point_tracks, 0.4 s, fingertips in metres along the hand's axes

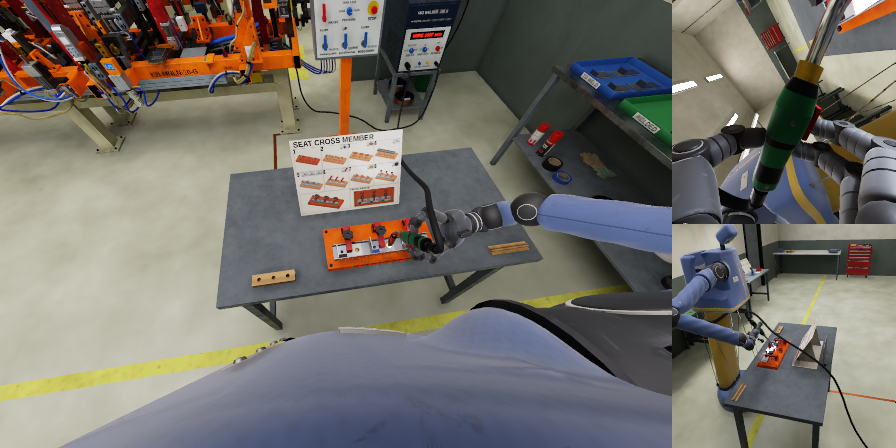R 207 49 668, -95 27 -16, 18 89 41, 36, tips 0 -31 158, 15 38 162, -15 18 161. Base. Head -8 58. Camera 843, -1 -53 -85
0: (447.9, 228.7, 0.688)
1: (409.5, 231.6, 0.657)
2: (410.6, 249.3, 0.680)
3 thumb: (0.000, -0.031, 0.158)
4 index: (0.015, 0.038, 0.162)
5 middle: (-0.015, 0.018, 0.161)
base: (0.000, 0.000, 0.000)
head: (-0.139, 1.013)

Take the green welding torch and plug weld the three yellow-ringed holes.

0: (447.9, 223.4, 0.681)
1: (409.1, 229.1, 0.653)
2: (410.5, 242.6, 0.669)
3 thumb: (0.000, -0.019, 0.154)
4 index: (0.015, 0.023, 0.157)
5 middle: (-0.015, 0.003, 0.154)
